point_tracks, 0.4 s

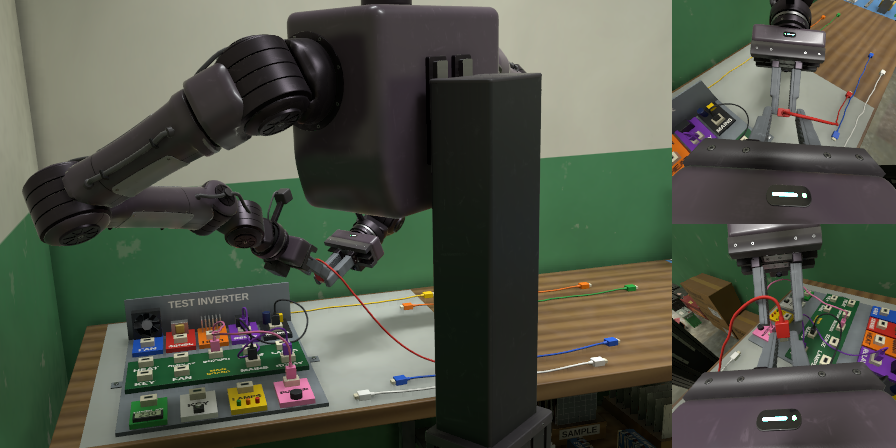R -21 105 1430, -60 59 -54, -73 -13 67, 17. L -40 88 1404, 57 42 71, 74 13 -66, 34. Base. Camera 1442, -5 -97 -23
0: (360.1, 240.0, 1.495)
1: (331.2, 278.9, 1.418)
2: (317.5, 275.6, 1.442)
10: (274.8, 244.0, 1.319)
11: (324.3, 271.7, 1.386)
12: (304.1, 266.9, 1.422)
base: (0.000, 0.000, 0.000)

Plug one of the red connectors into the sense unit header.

0: (360.1, 240.0, 1.495)
1: (328.0, 278.1, 1.423)
2: (320.6, 276.3, 1.437)
10: (276.0, 246.5, 1.323)
11: (319.3, 271.6, 1.402)
12: (311.8, 269.7, 1.415)
